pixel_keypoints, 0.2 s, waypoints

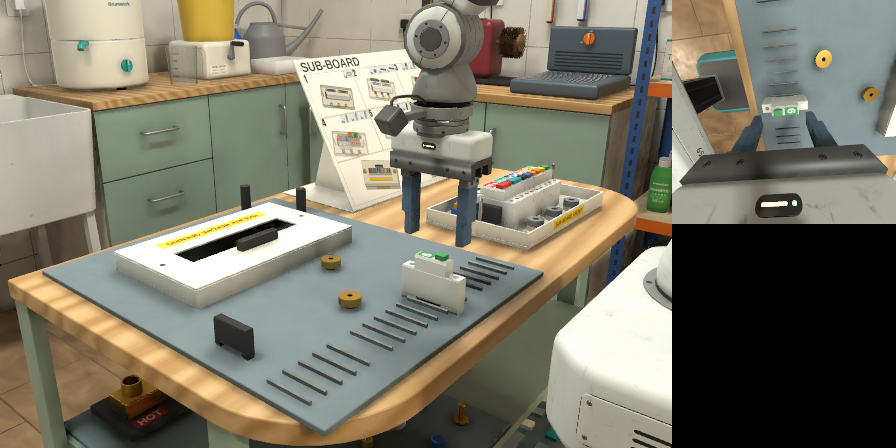R 122 6 767, 2 94 33, -75 -21 63, 62. Base. Camera 373, -1 -94 -34

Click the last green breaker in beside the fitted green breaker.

R602373508 B500500500
